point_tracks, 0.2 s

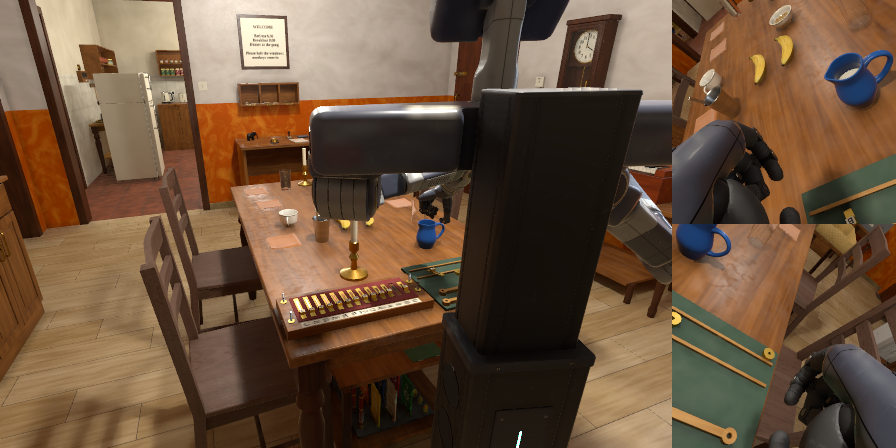R 671 11 1167, 1 93 36, -22 -35 91, 13, tips 17 27 106, 18 67 108, 7 43 74, -10 40 66, -22 39 59. L 310 -7 1178, 1 93 36, 48 31 -82, 14, tips 18 -26 107, 17 -67 108, 7 -44 74, -10 -40 66, -21 -39 59. Base. Camera 1375, -1 -93 -36
0: (561.4, 189.0, 1.124)
1: (557.5, 228.6, 1.152)
2: (549.5, 224.7, 1.182)
3: (0.017, 0.027, 0.106)
4: (0.018, 0.067, 0.108)
5: (0.007, 0.043, 0.074)
6: (-0.010, 0.040, 0.066)
7: (-0.022, 0.039, 0.059)
10: (438.4, 183.3, 1.134)
11: (438.9, 222.5, 1.164)
12: (431.3, 219.1, 1.192)
13: (0.018, -0.026, 0.107)
14: (0.017, -0.067, 0.108)
15: (0.007, -0.044, 0.074)
16: (-0.010, -0.040, 0.066)
17: (-0.021, -0.039, 0.059)
base: (0.000, 0.000, 0.000)

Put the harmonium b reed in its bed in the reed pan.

0: (561.3, 189.0, 1.124)
1: (557.4, 228.6, 1.152)
2: (549.4, 224.7, 1.183)
3: (0.017, 0.026, 0.106)
4: (0.017, 0.068, 0.107)
7: (-0.021, 0.039, 0.059)
10: (437.2, 193.5, 1.145)
11: (437.7, 232.1, 1.175)
12: (430.3, 228.5, 1.203)
14: (0.018, -0.068, 0.107)
